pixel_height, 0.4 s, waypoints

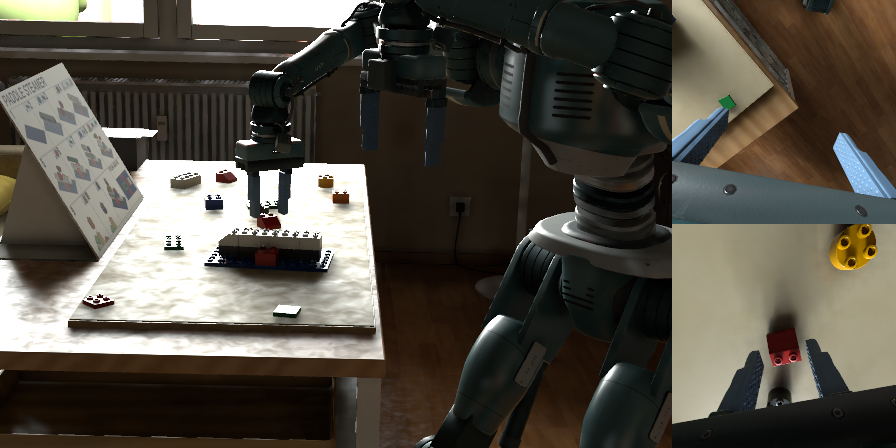R -107 474 1901, -1 100 0, -85 -1 -53, 45. L 87 266 1394, 0 100 0, 61 0 -79, 110. Base. Camera 520, 1 25 97, 100 -2 0

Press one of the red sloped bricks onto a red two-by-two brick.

R268216032 B500500500
